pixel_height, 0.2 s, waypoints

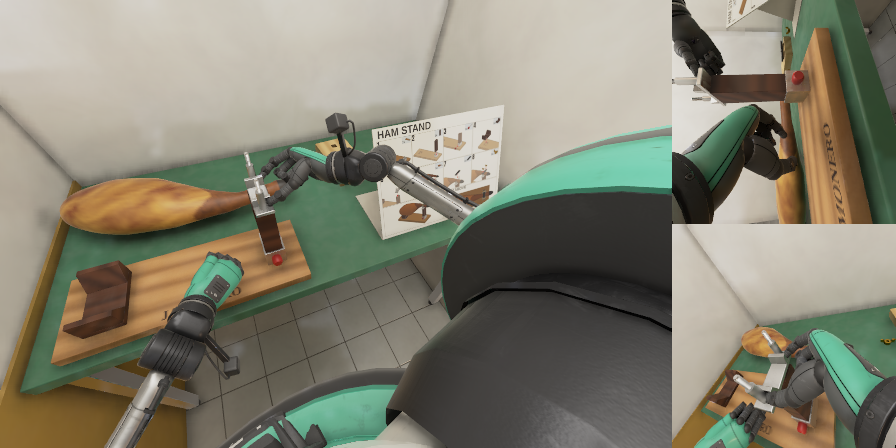R -126 348 385, -81 48 -35, -40 0 92, 43, tips 15 5 125, 15 81 125, 6 45 62, -10 43 55, -22 42 51. L -243 507 281, -53 60 60, -63 19 -75, 20, tips 15 -23 124, 15 -71 125, 7 -44 74, -10 -40 66, -22 -40 59. Base. Head -36 48. Camera 600, 2 77 64, 100 -3 0

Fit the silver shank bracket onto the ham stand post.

R267186247500500500485t504534496i504466491m500500500r500499500l501500500 L217270092t500500500i500500500m500500500r500500500l500500500
